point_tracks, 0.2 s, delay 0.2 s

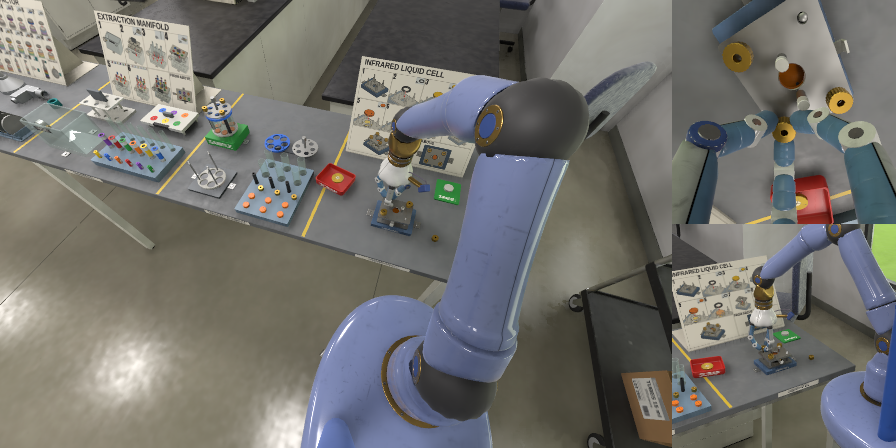R 156 -82 794, -1 53 85, -97 19 -13, 13, tips 0 -14 147, 13 7 146, -12 7 146. Base. Camera 702, 0 -53 -85
0: (396.0, 166.7, 0.693)
1: (393.0, 194.5, 0.796)
2: (382.5, 196.5, 0.792)
3: (0.000, -0.014, 0.147)
4: (0.013, 0.007, 0.146)
5: (-0.012, 0.007, 0.146)
base: (0.000, 0.000, 0.000)

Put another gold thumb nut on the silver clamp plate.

0: (395.6, 168.2, 0.696)
1: (390.7, 196.1, 0.799)
2: (384.2, 197.3, 0.796)
3: (0.000, -0.003, 0.141)
4: (0.000, -0.002, 0.138)
5: (-0.001, 0.001, 0.139)
